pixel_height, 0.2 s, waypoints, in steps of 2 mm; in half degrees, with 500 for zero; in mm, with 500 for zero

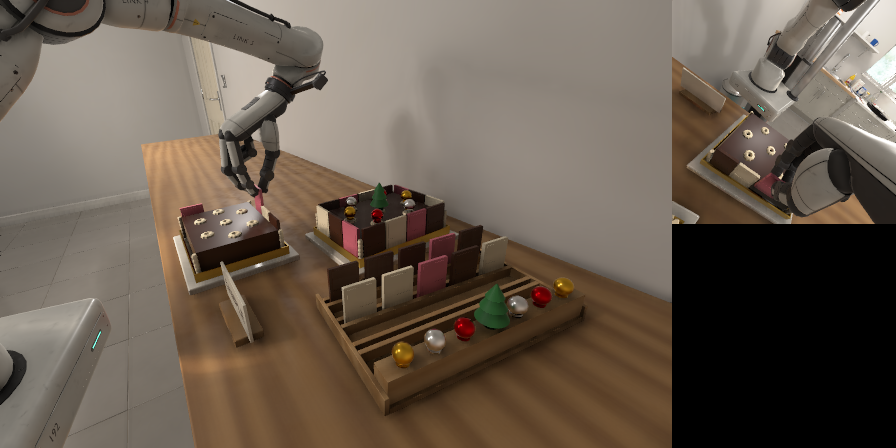R -186 203 681, -4 100 -1, -87 -4 -50, 2, tips 21 53 176, 34 76 178, 9 76 178, -15 61 79, -31 60 72. Camera 1121, -3 41 91, 100 6 0

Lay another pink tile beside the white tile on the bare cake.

R257198444500500500498t501510497i499496499m500496498r500501500l501499501
